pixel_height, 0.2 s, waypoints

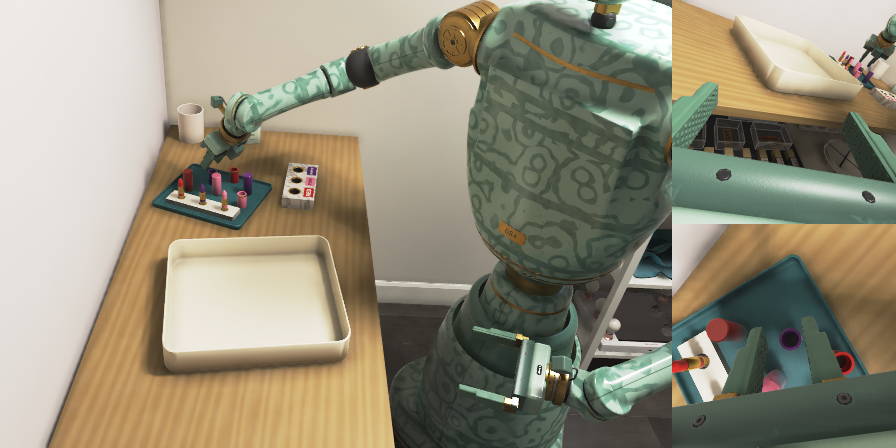R -233 831 1354, -44 84 33, 60 0 80, 32. L 305 805 729, -94 7 33, 32 -19 93, 110. Camera 904, 5 59 80, 100 -9 0

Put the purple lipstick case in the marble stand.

R211169045 L471360099500499500500
